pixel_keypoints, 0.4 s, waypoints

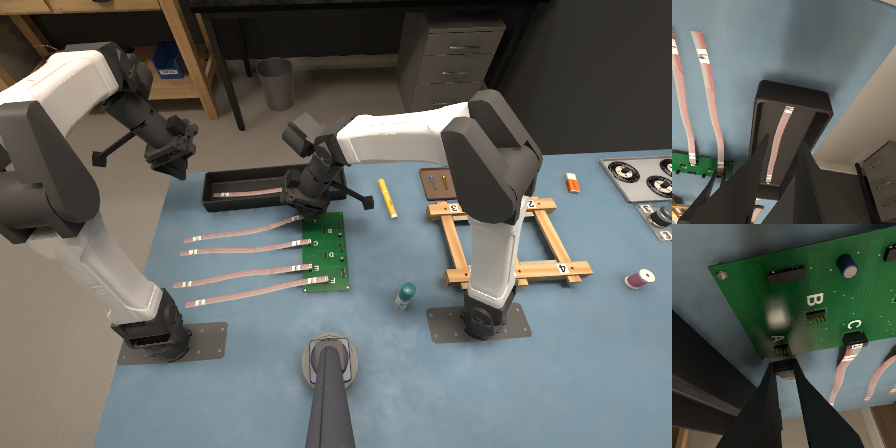R -61 -22 722, -49 50 71, 8 84 -54, 17. L -342 -116 684, 35 44 83, -14 -85 51, 27. Camera 632, 0 -54 -84

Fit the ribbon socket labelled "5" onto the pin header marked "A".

R498438502473477498473491505 L297367501346410501344433501
